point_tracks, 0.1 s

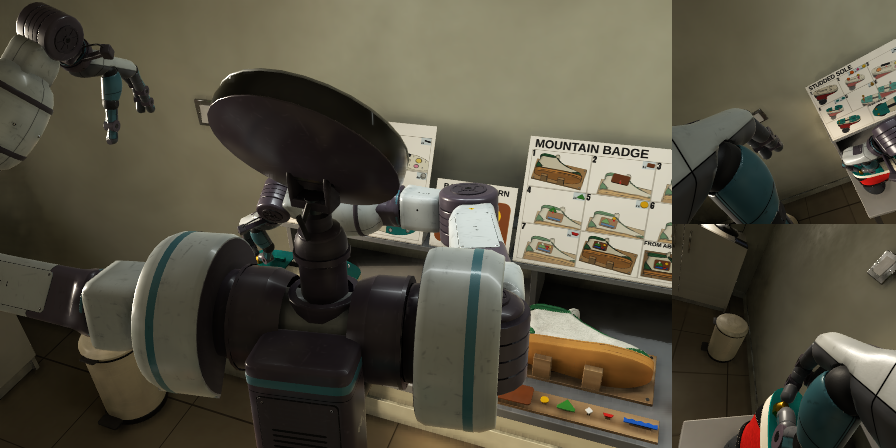R -192 86 1708, 10 82 56, -55 -42 72, 0, tips 24 44 134, 28 72 137, 9 55 89. L -420 -213 1354, 10 83 56, -24 56 -79, 119, tips 21 14 152, 30 -130 154, 6 -130 154. Base. Camera 1216, -10 -82 -56
0: (252.4, 218.0, 1.641)
1: (262.1, 258.4, 1.701)
2: (258.5, 254.8, 1.715)
3: (0.024, 0.044, 0.134)
4: (0.028, 0.072, 0.137)
5: (0.009, 0.055, 0.089)
10: (111.6, 62.1, 1.287)
11: (111.3, 134.2, 1.299)
12: (144.7, 104.3, 1.409)
13: (0.021, 0.014, 0.152)
14: (0.030, -0.130, 0.154)
15: (0.006, -0.130, 0.154)
base: (0.000, 0.000, 0.000)

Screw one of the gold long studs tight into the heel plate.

0: (252.0, 218.5, 1.640)
1: (262.1, 259.2, 1.699)
2: (257.7, 254.9, 1.716)
3: (0.025, 0.039, 0.133)
4: (0.026, 0.076, 0.136)
10: (111.3, 62.1, 1.287)
11: (111.0, 134.2, 1.298)
12: (144.4, 104.2, 1.408)
base: (0.000, 0.000, 0.001)
